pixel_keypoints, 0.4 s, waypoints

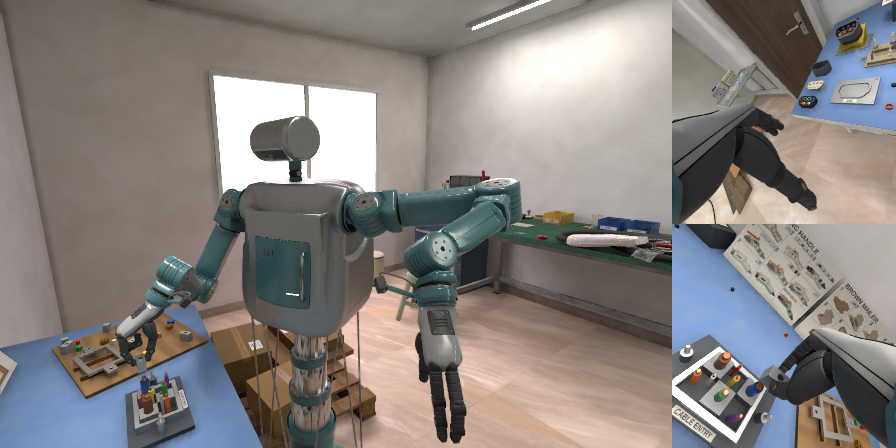R -482 331 811, 2 98 19, -81 13 -58, 6, tips 15 32 124, 16 60 125, 6 45 63. L 148 266 497, 2 98 19, 0 -19 98, 96, tips 15 12 123, 21 -106 124, 4 -106 125. Base. Camera 606, -2 -98 -19

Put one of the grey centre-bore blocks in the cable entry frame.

R306649467316716465307720471t501514496i502487495m500499501 L600652499586724499609808499 B500500500
